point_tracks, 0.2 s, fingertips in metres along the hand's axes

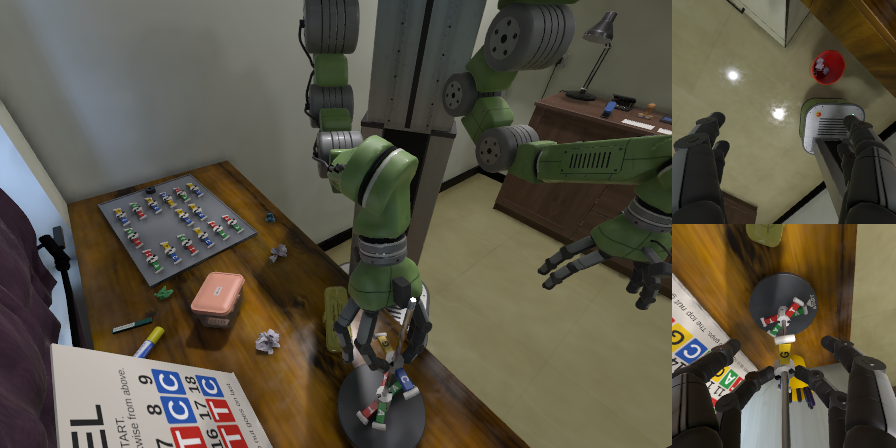R 76 182 440, 10 94 32, 94 -20 29, 90, tips 18 -56 146, 18 50 150, -18 18 146, -18 -18 146. L 466 112 559, -3 78 63, -96 -19 19, 126, tips 18 74 147, 18 -74 147, -18 -74 147, -18 74 147. Base. Camera 579, 3 -78 -63
0: (383.5, 275.4, 0.401)
1: (352.4, 362.3, 0.424)
2: (420.3, 337.8, 0.456)
3 thumb: (0.018, -0.056, 0.146)
4 index: (0.018, 0.050, 0.150)
5 middle: (-0.018, 0.018, 0.146)
6 ring: (-0.018, -0.018, 0.146)
10: (633.0, 234.8, 0.483)
11: (546.9, 275.4, 0.573)
12: (636.8, 294.0, 0.545)
13 thumb: (0.018, 0.074, 0.147)
14 index: (0.018, -0.074, 0.147)
15 middle: (-0.018, -0.074, 0.147)
16 ring: (-0.018, 0.074, 0.147)
base: (0.000, 0.000, 0.000)

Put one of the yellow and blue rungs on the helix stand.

0: (380.4, 297.5, 0.427)
1: (350.3, 377.4, 0.451)
2: (414.7, 353.2, 0.483)
4 index: (0.018, 0.051, 0.150)
5 middle: (-0.018, 0.002, 0.140)
6 ring: (-0.018, -0.003, 0.140)
10: (633.3, 235.3, 0.483)
11: (547.1, 275.8, 0.572)
12: (637.2, 294.5, 0.544)
